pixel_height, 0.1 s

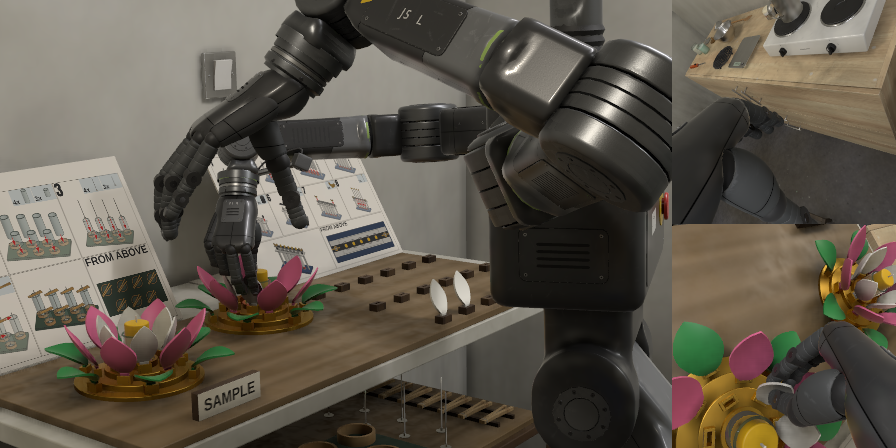R -146 421 1693, 7 97 24, -17 24 -95, 0, tips 15 39 124, 24 53 126, 7 53 126, -10 43 56, -22 42 51. L -97 188 1002, 0 100 0, 99 0 17, 96, tips 15 12 123, 21 -106 124, 4 -106 125, -13 -107 122, -28 -104 102. Base. Camera 504, 0 19 98, 100 3 0

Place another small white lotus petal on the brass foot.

R249284083t500499500i499502500m500501500r500500500l500500500 L234219316 B500500500
